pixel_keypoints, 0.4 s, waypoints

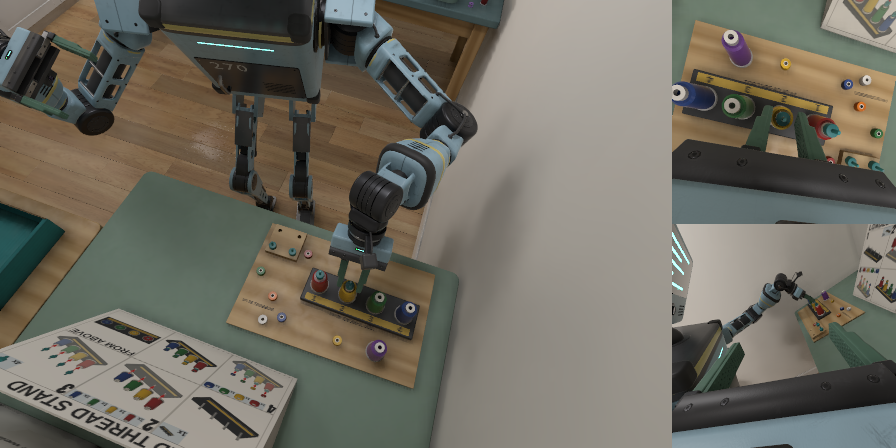R -484 -258 631, 93 38 -2, -38 92 -10, 110. L 30 120 702, -19 80 56, -95 -28 9, 30. Base. Camera 778, 6 -47 -88

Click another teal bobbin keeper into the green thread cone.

R180254500 L527512483500576485527588484 B500500500
